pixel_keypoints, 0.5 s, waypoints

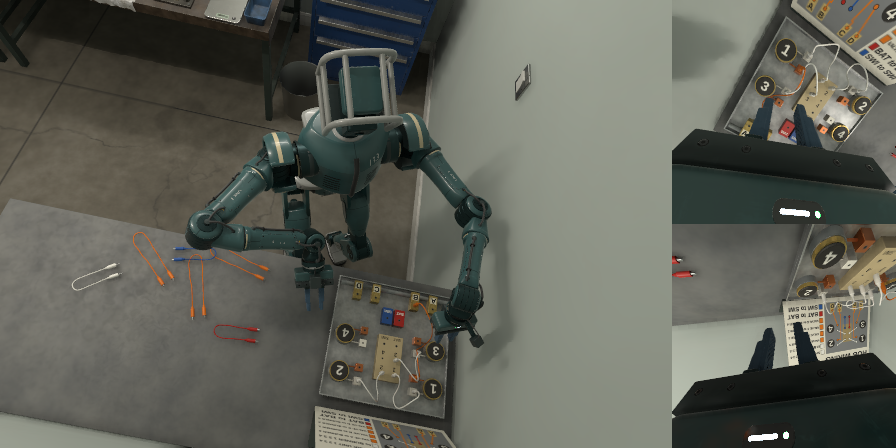R -64 247 1238, 2 96 29, 98 -7 17, 27. L 312 326 1178, -6 67 74, -98 11 -18, 30. Base. Camera 2203, 12 -41 -91

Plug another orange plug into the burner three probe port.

R469566508471624503486616506 B500500500
